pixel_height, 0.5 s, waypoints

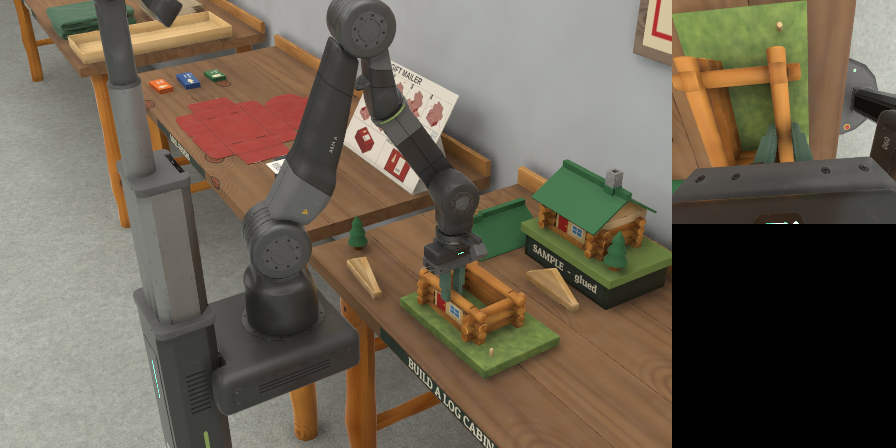R 192 946 1339, 0 100 0, -86 0 -51, 19. Base. Camera 1036, -2 50 87, 100 4 0

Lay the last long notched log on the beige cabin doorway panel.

R450292088500500500523 B500500500
